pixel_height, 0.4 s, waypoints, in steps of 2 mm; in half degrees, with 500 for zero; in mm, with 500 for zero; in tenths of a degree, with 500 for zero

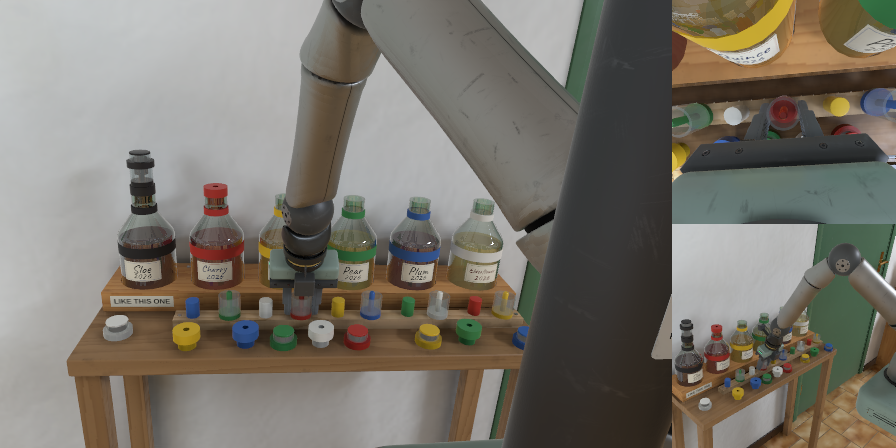R -36 449 767, -4 94 34, 99 0 10, 37. Base. Camera 1228, 2 35 94, 100 -6 0

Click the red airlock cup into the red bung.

R298282413500500500492 B500500500
